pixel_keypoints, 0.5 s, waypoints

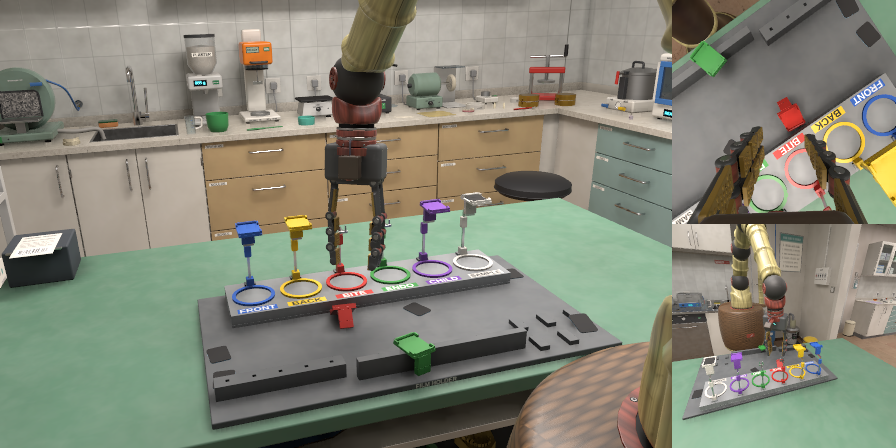R 31 48 946, -1 98 21, -96 -7 29, 53. Base. Camera 483, -3 -94 -34

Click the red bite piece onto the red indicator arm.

R500488501526594506482601472 B500500500
